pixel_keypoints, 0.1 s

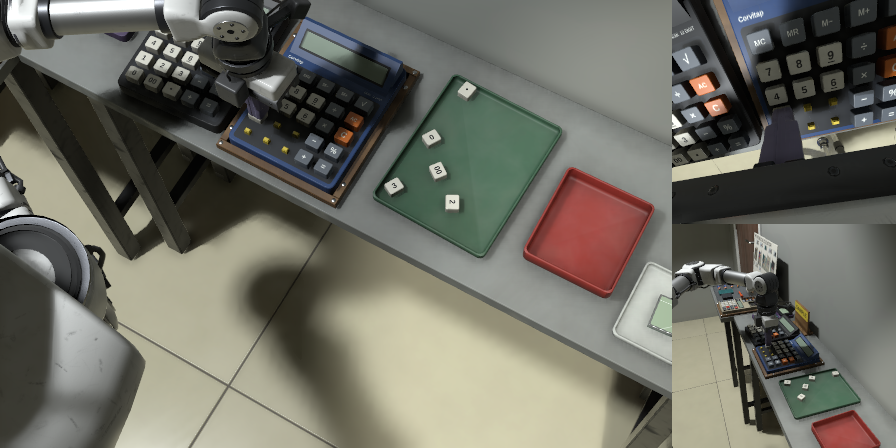R -98 -147 1407, 6 40 91, 85 47 -26, 0. Camera 1278, -6 -39 -92

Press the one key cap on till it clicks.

R426245478423312482453333478
